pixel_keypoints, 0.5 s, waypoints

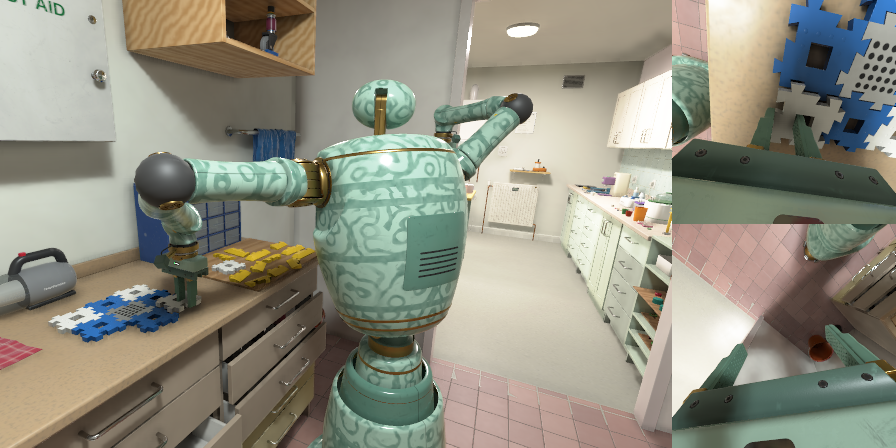R 404 -199 1383, -4 97 24, -86 9 -50, 110. L -384 196 906, -5 97 23, -91 -14 39, 27. Base. Camera 445, 4 -97 -24

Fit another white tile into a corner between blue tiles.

R605376500 L348548501346612498356616504 B500500500
